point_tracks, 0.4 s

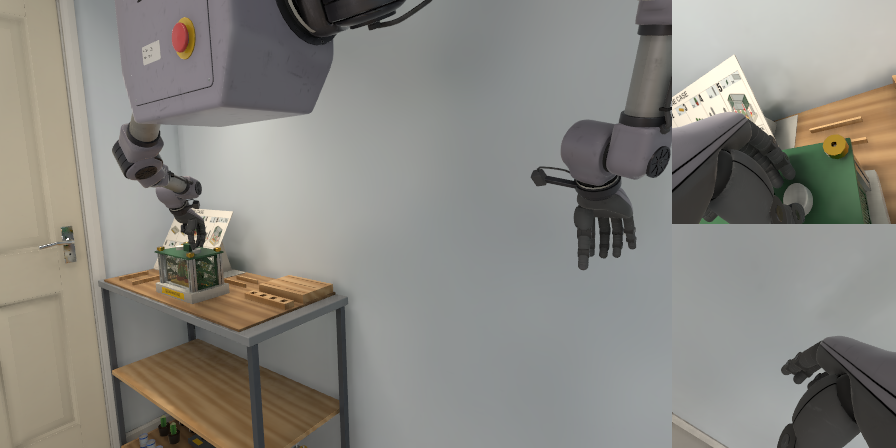R 460 59 766, 4 99 14, 66 -13 74, 96, tips 15 -12 123, 26 105 124, 5 106 125, -16 106 122, -40 102 103. L -484 71 1473, 4 99 14, -19 15 -97, 24, tips 15 -27 124, 22 -66 126, 5 -66 126, -12 -41 59, -27 -38 54. Base. Camera 453, -4 -99 -14
0: (593.1, 189.3, 0.749)
1: (582.4, 262.1, 0.723)
2: (596.3, 250.0, 0.809)
3: (0.015, -0.012, 0.123)
4: (0.026, 0.105, 0.124)
5: (0.005, 0.106, 0.125)
6: (-0.016, 0.106, 0.122)
7: (-0.040, 0.102, 0.103)
10: (192.7, 209.0, 1.456)
11: (192.3, 244.6, 1.452)
12: (198.8, 242.1, 1.495)
13: (0.015, -0.027, 0.124)
14: (0.022, -0.066, 0.126)
15: (0.005, -0.066, 0.126)
16: (-0.012, -0.041, 0.059)
17: (-0.027, -0.038, 0.054)
base: (0.000, 0.000, 0.000)

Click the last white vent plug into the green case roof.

0: (592.7, 189.5, 0.750)
1: (582.0, 262.3, 0.724)
2: (596.0, 250.1, 0.810)
10: (193.6, 188.3, 1.483)
11: (191.9, 223.5, 1.470)
12: (200.7, 221.0, 1.529)
13: (0.015, -0.017, 0.125)
14: (0.023, -0.076, 0.126)
15: (0.005, -0.076, 0.126)
16: (-0.012, -0.040, 0.065)
17: (-0.027, -0.038, 0.058)
